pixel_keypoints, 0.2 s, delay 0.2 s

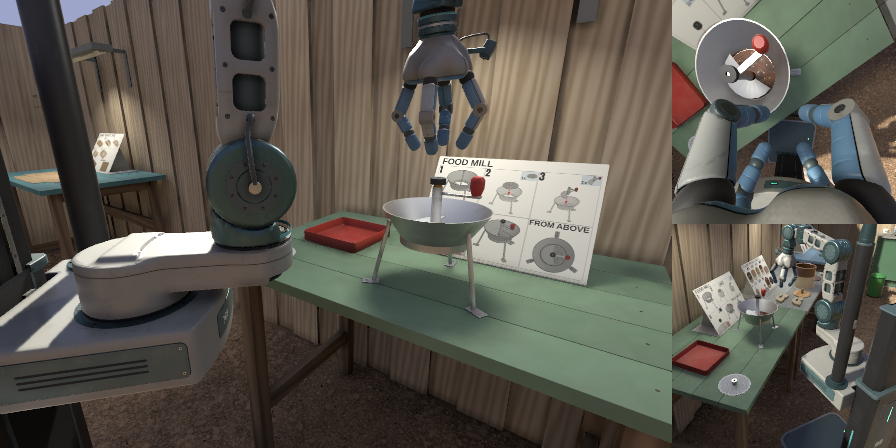R 176 -146 595, 11 93 36, -47 37 -80, 59, tips 0 -38 158, 39 0 158, 0 39 158, -39 0 158. Base. Camera 373, -1 -96 -29

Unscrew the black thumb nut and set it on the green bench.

R608292663610384634598391658t500500500i499500500m500499500r501500500 B500500500
